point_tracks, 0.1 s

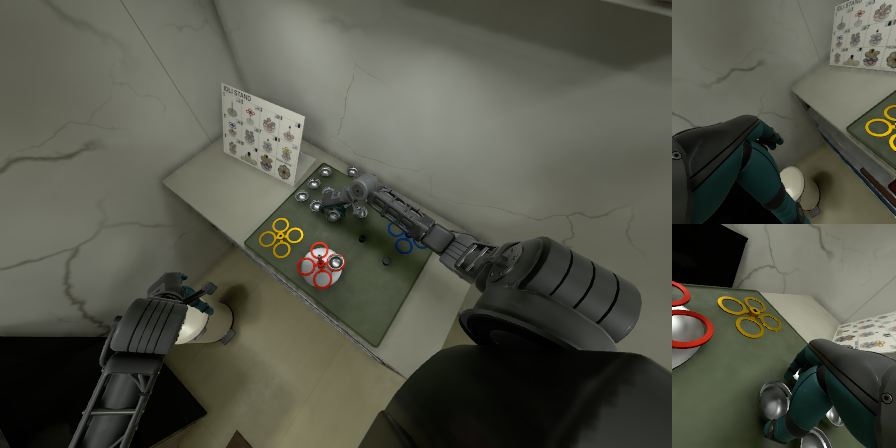R -16 -41 901, -1 45 89, -97 -23 10, 43, tips 15 7 124, 14 86 126, 6 44 74, -10 41 66. L -346 172 548, 0 45 89, 76 57 -29, 96, tips 15 12 123, 21 -106 124, 4 -106 125, -13 -107 122. Base. Camera 1673, 0 -45 -89
0: (331.0, 196.0, 0.794)
1: (338.6, 214.4, 0.898)
2: (323.5, 211.0, 0.905)
3: (0.015, 0.007, 0.124)
4: (0.014, 0.086, 0.126)
5: (0.006, 0.044, 0.074)
6: (-0.010, 0.041, 0.066)
10: (159.1, 282.7, 0.441)
11: (207.6, 309.7, 0.531)
12: (180.1, 278.0, 0.565)
13: (0.015, 0.012, 0.123)
14: (0.021, -0.106, 0.124)
15: (0.004, -0.106, 0.125)
16: (-0.013, -0.107, 0.122)
base: (0.000, 0.000, 0.000)

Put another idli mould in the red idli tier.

0: (331.1, 197.5, 0.803)
1: (337.8, 215.5, 0.908)
2: (324.3, 212.4, 0.913)
3: (0.015, 0.011, 0.124)
4: (0.014, 0.082, 0.126)
10: (159.0, 282.6, 0.441)
11: (207.6, 309.5, 0.531)
12: (180.1, 277.9, 0.565)
